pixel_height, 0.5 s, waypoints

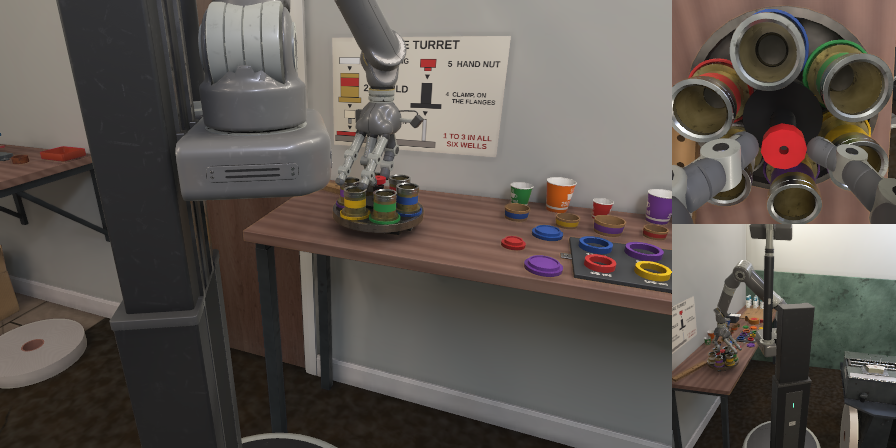R 100 325 1087, -1 100 0, -55 -1 -83, 38, tips 0 -33 175, 30 126 155, 0 29 178, -30 126 156. Base. Camera 458, -1 39 92, 100 1 0

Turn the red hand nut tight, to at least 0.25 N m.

R378174133500372500505t500498501i500499501m500503500r500499501 B500500500
